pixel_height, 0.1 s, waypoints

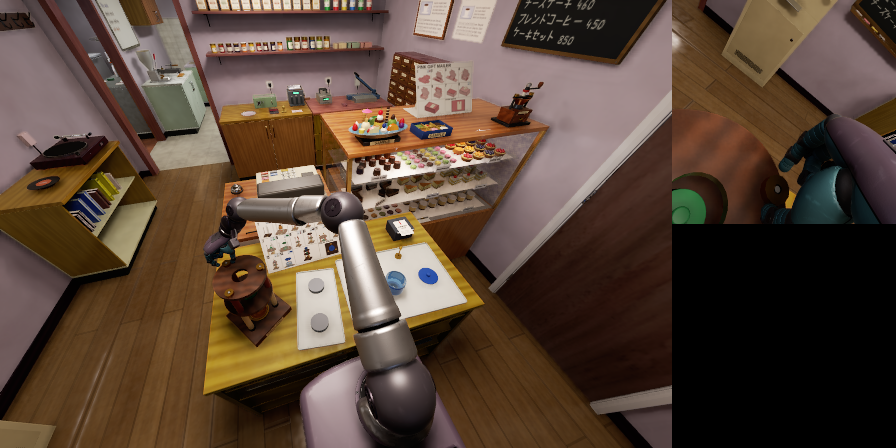R -395 654 475, 1 100 1, -96 1 -29, 21, tips 15 22 125, 15 72 126, 6 43 74, -9 40 66, -22 39 59. Base. Camera 978, 0 70 72, 100 0 0

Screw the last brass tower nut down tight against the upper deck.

R224261323498479501501t500500500i501500500m500500500r500500500l500500500 B500500500
